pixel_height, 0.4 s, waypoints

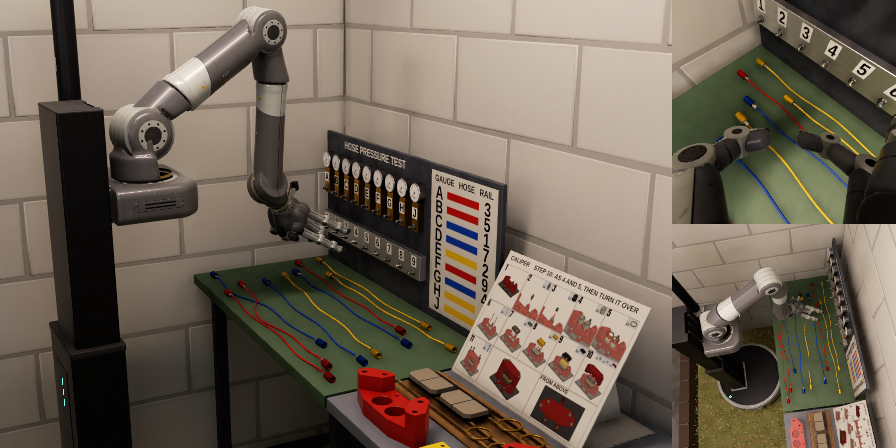R -94 678 2392, 31 71 63, 91 -4 -40, 28, tips 0 -27 158, 30 125 157, 0 25 160, -30 125 157. Base. Camera 830, 0 26 97, 100 1 0

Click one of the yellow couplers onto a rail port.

R294260080502450506499t500500500i500500500m500500500r500500500 B500500500
